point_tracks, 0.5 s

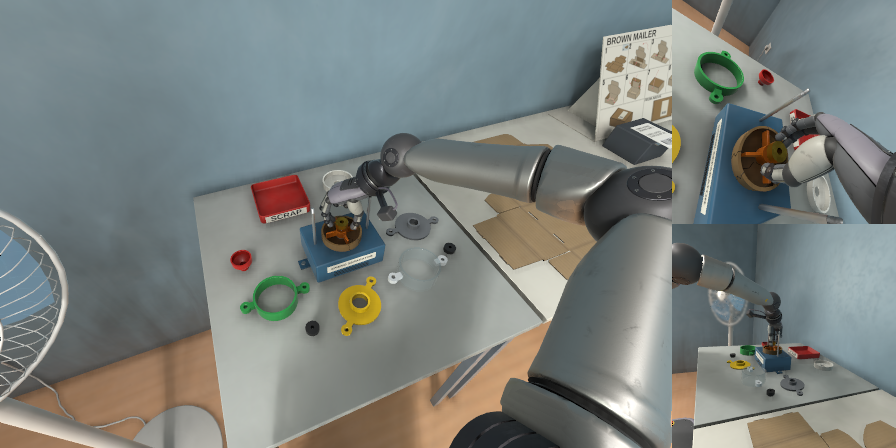R 13 -3 650, 2 67 74, -95 -21 22, 34, tips 13 16 105, 20 63 106, 5 63 105, -8 34 53. Base. Head -22 48. Camera 581, 0 -67 -74
0: (341.4, 175.7, 0.561)
1: (354.2, 224.3, 0.644)
2: (329.0, 218.7, 0.656)
3: (0.013, 0.016, 0.105)
4: (0.020, 0.063, 0.106)
5: (0.005, 0.063, 0.105)
6: (-0.008, 0.034, 0.053)
base: (0.000, 0.000, 0.000)
head: (-0.390, 0.832)

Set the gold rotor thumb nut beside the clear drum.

0: (341.3, 175.4, 0.560)
1: (347.6, 229.7, 0.633)
2: (334.2, 213.3, 0.664)
3: (0.012, 0.016, 0.105)
5: (0.005, 0.062, 0.105)
6: (-0.008, 0.034, 0.055)
head: (-0.388, 0.832)
